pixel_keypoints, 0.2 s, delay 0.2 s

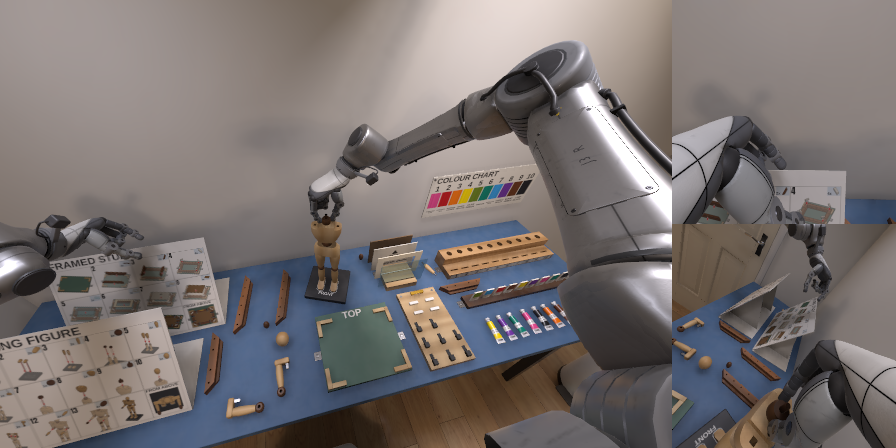R -29 -17 712, 1 74 67, -99 12 -12, 10, tips 15 31 134, 16 68 136, 7 47 73, -11 43 65. L -505 53 629, 51 42 75, 49 57 -66, 34, tips 13 -16 134, 17 -86 136, 7 -47 80, -11 -43 71. Base. Head -13 42. Camera 805, 0 -74 -67

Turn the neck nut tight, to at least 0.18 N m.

R487437499491492490486488507t501514495i502486495m500501495r500502496 L240500500301540500302520500t500501500i501500500m500500500r500500500 B500500500 E500500
